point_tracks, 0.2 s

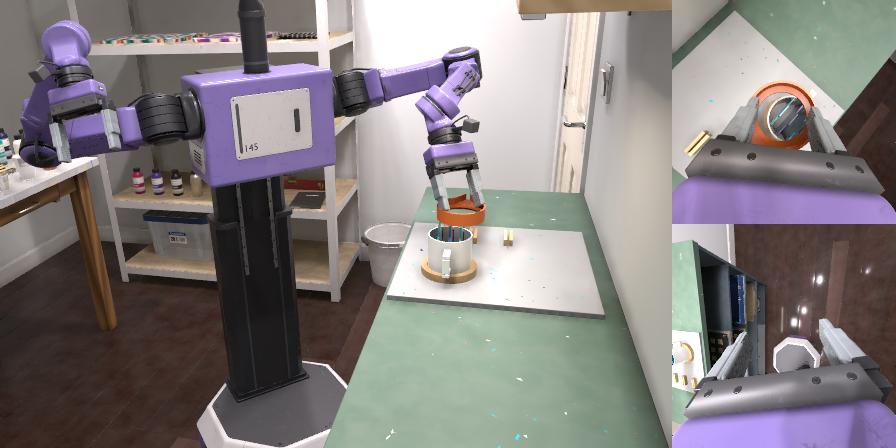R -469 -141 1133, 22 98 -3, -97 22 14, 94. L 254 -42 1206, 20 96 -18, -95 15 -26, 67. Base. Camera 584, -4 -93 -37
0: (75.4, 87.5, 1.136)
1: (115.6, 141.5, 1.124)
2: (61.1, 155.6, 1.141)
10: (446.4, 146.5, 1.228)
11: (440.9, 205.3, 1.195)
12: (479.7, 199.1, 1.217)
base: (0.000, 0.000, 0.000)

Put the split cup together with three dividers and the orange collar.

0: (75.3, 87.6, 1.136)
1: (115.5, 141.6, 1.124)
2: (61.1, 155.8, 1.140)
10: (433.4, 151.9, 1.227)
11: (431.7, 211.1, 1.191)
12: (468.8, 203.2, 1.223)
base: (0.000, 0.000, -0.001)
